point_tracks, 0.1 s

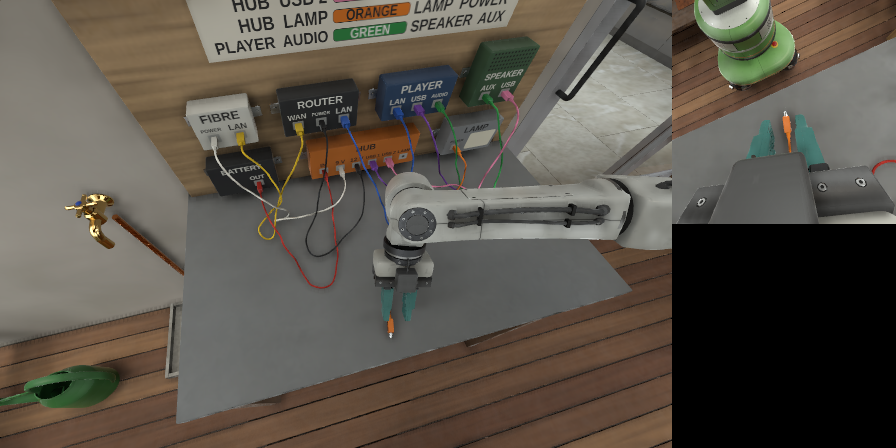R 115 166 514, -1 91 40, -100 -1 1, 29. Base. Head -14 57. Camera 602, 0 -54 -84
0: (402.0, 255.7, 0.466)
1: (408.2, 310.5, 0.514)
2: (382.5, 310.2, 0.515)
base: (0.000, 0.000, 0.000)
head: (-0.244, 0.995)

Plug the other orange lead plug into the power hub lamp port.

0: (401.7, 256.9, 0.470)
1: (407.6, 311.2, 0.519)
2: (382.2, 310.8, 0.519)
